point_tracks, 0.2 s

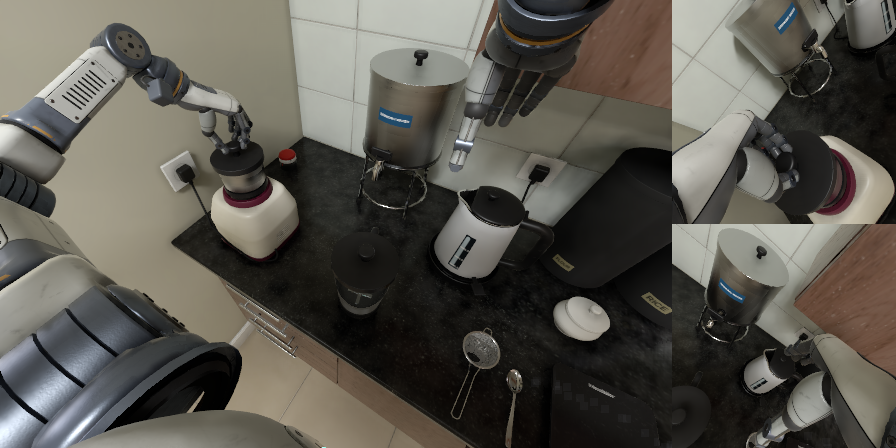R 164 -107 326, 0 64 77, 53 -65 54, 96, tips 15 -12 123, 21 106 124, 4 106 125, -13 107 122, -28 104 102. L -219 -169 577, 1 62 78, -82 45 -35, 22, tips 15 -28 124, 20 -65 126, 3 -66 125, -12 -58 122, -27 -61 109. Head 32 50. Camera 1493, 0 -64 -77
0: (524.2, 10.4, 0.234)
1: (457.0, 159.1, 0.294)
2: (481.9, 113.6, 0.357)
3: (0.015, -0.012, 0.123)
4: (0.021, 0.106, 0.124)
5: (0.004, 0.106, 0.125)
6: (-0.013, 0.107, 0.122)
7: (-0.028, 0.104, 0.102)
10: (212.1, 87.1, 0.483)
11: (223.4, 147.6, 0.570)
12: (242.0, 140.7, 0.585)
13: (0.015, -0.028, 0.124)
14: (0.020, -0.065, 0.126)
15: (0.003, -0.066, 0.125)
16: (-0.012, -0.058, 0.122)
17: (-0.027, -0.061, 0.109)
head: (0.559, 0.874)

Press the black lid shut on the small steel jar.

0: (521.7, 10.3, 0.236)
1: (455.8, 158.0, 0.296)
2: (480.7, 113.1, 0.360)
10: (212.6, 87.3, 0.486)
11: (226.6, 146.6, 0.574)
12: (238.5, 142.3, 0.584)
13: (0.019, -0.061, 0.111)
14: (0.020, -0.044, 0.119)
15: (0.004, -0.055, 0.122)
